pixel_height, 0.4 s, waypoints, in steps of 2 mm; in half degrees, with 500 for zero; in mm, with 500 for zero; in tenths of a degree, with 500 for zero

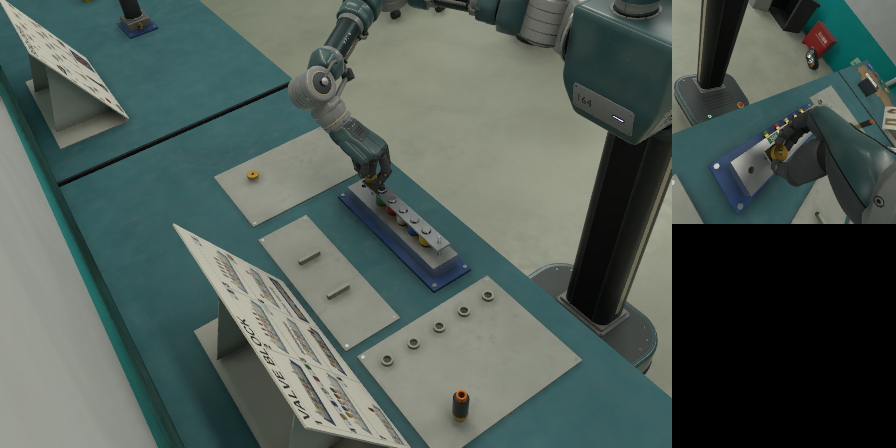R -17 839 959, 0 100 1, 87 0 -50, 18, tips 15 29 124, 23 62 126, 6 62 125, -10 43 56, -22 42 51. Base. Camera 1733, -8 71 70, 99 11 0

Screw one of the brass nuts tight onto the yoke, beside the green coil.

R369174447499583500485t504519494i498489496m499492497r500500500l500500500 B500500500
